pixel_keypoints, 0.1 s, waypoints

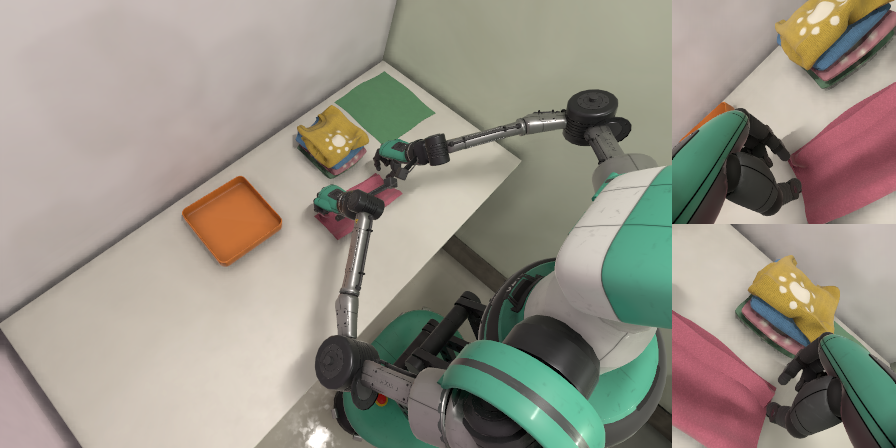R 138 -151 1140, -10 45 89, -70 -66 25, 12, tips 15 28 125, 15 66 126, 7 44 75, -10 40 66, -21 39 59. L -7 -32 1065, -9 47 88, 63 71 -31, 12, tips 15 -28 124, 15 -66 125, 6 -44 74, -10 -40 66, -21 -39 60. Base. Camera 992, 10 -46 -88

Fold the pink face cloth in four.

R557387504554432502544418504t500499500i500500500m500500500r500500501l501500500 L502448505502492504493477506t500500500i500500500m500500499r500499499l500500500 B499500500
